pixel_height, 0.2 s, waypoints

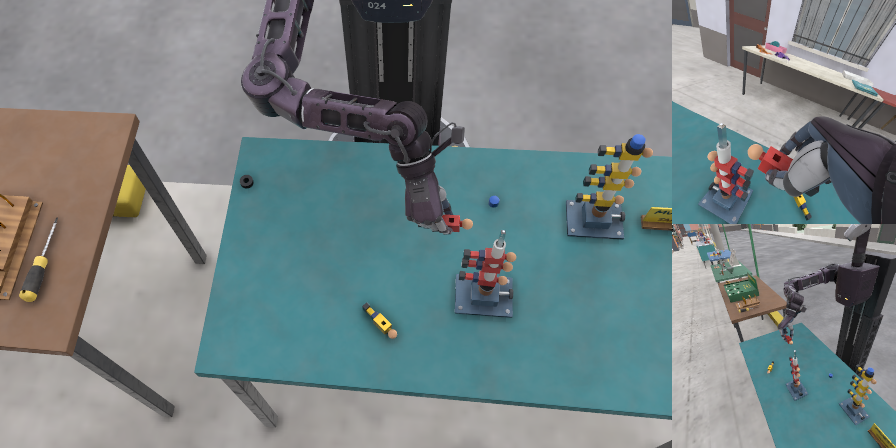R 107 1083 546, 40 91 -5, -11 0 -99, 8, tips 16 24 104, 15 52 106, 6 38 53, -9 36 47, -18 35 43. Base. Camera 1394, -7 89 45, 100 8 0

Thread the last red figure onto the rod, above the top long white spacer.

R470225337500500502492t501518494i501482493m500500501r500500500l500500500 B500500500
